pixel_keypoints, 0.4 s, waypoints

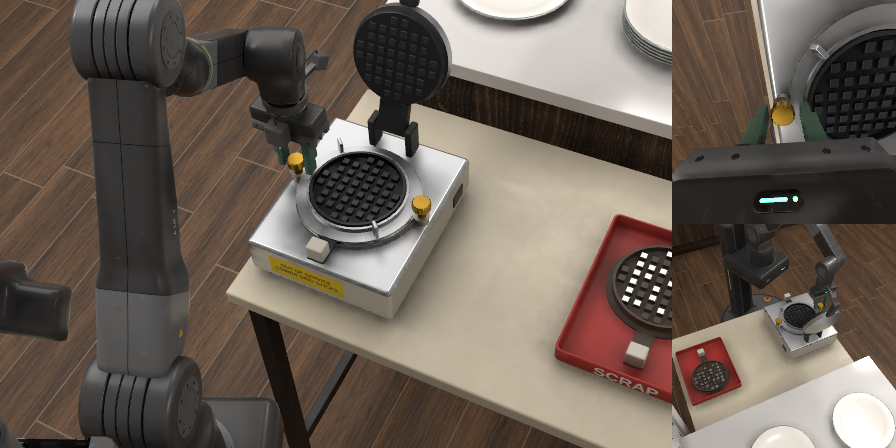R -62 -100 1575, 9 62 78, 87 34 -37, 39. Base. Camera 2047, -9 -62 -78

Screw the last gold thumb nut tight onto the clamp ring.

R450323500450400497471408503 B500500500
